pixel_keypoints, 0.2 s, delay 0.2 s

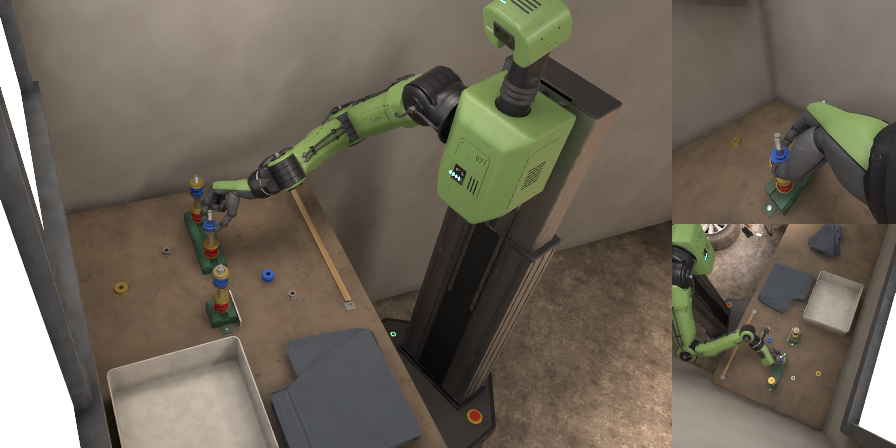R -288 -3 1565, -47 85 23, -78 -52 35, 14, tips 15 26 124, 15 66 126, 7 44 64, -10 42 56. Base. Camera 2109, 11 -68 -73

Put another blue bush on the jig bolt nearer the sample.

R399428502383502502371489504t500497500i500503500m500500500r500500500 B500500500
